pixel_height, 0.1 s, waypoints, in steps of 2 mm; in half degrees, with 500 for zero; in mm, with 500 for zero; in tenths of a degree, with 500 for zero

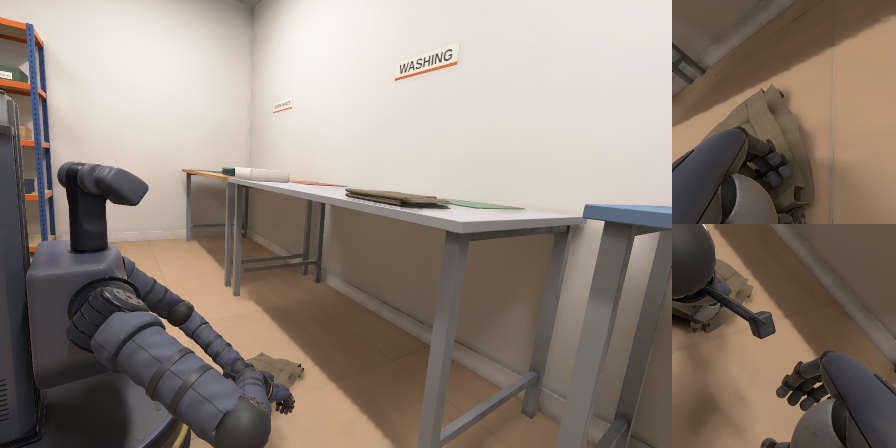R -135 738 850, 4 100 8, 50 -9 86, 42, tips 15 18 124, 21 76 126, 4 76 125, -12 77 122, -28 79 109. L -202 860 1071, 5 99 11, -42 12 -90, 31, tips 15 -23 124, 21 -70 125, 4 -68 125, -13 -68 122, -28 -72 109. Base. Camera 879, 1 16 99, 100 -8 0

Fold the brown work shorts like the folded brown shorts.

Rt501501500i500500500r500500500l500500500 L265396010500499499487t500494500i500506500m500508500r500510500l500508500 B500500500
